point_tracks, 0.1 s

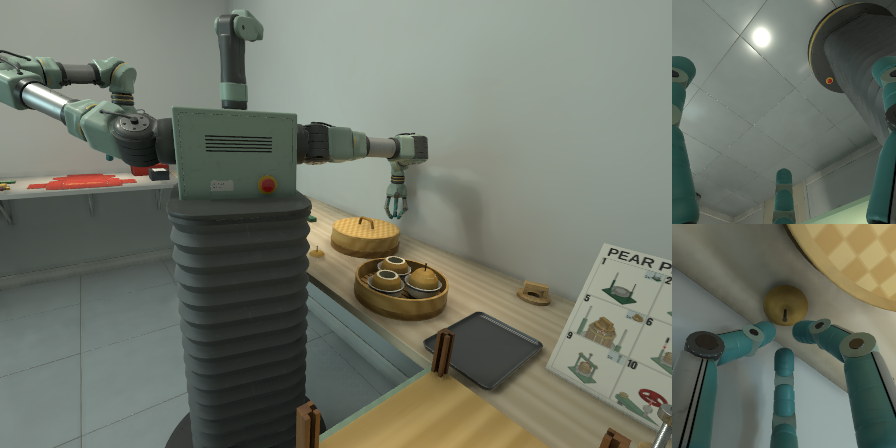R 265 -39 1453, -1 94 34, -76 -23 61, 18, tips 0 -17 146, 15 8 147, -15 9 147. L -666 -226 1048, -5 95 30, 93 -7 37, 142, tips 0 82 147, 71 -41 147, -71 -41 147. Base. Camera 490, 5 -95 -30
0: (396.1, 188.2, 1.413)
1: (397.8, 215.3, 1.442)
2: (390.5, 213.5, 1.465)
3: (0.000, -0.017, 0.146)
4: (0.015, 0.008, 0.147)
5: (-0.015, 0.009, 0.147)
10: (123.9, 114.1, 1.012)
11: (157.5, 153.5, 1.078)
12: (99.3, 152.8, 1.019)
13: (0.000, 0.082, 0.147)
14: (0.071, -0.041, 0.147)
15: (-0.071, -0.041, 0.147)
base: (0.000, 0.000, 0.000)

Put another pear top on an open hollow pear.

0: (395.3, 194.6, 1.428)
1: (397.1, 221.2, 1.457)
2: (389.9, 219.4, 1.480)
5: (-0.014, 0.008, 0.147)
10: (123.9, 114.1, 1.012)
11: (157.5, 153.5, 1.078)
12: (99.4, 152.8, 1.019)
